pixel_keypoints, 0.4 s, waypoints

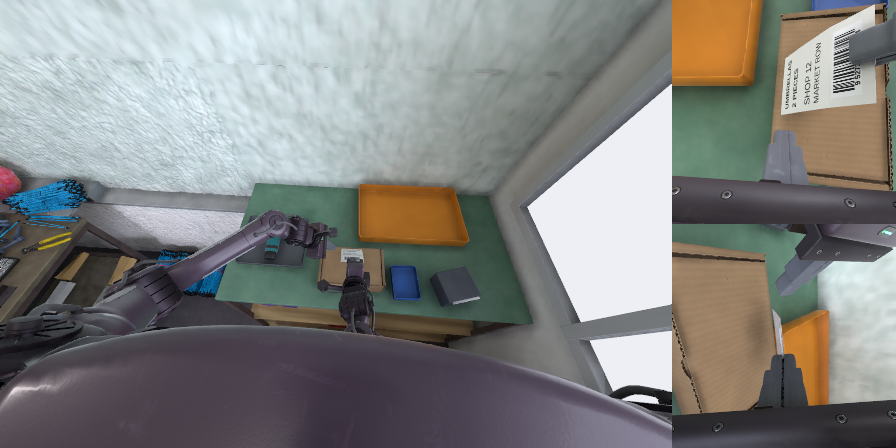R 57 124 756, 5 -38 92, 3 -92 -38, 0. L -14 82 821, 48 29 83, -6 95 -30, 0. Base. Head 6 57. Camera 875, 0 -54 -84

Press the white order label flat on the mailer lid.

R516600542516570536516562536 L490517523507539512507528519 B500500500 E500500
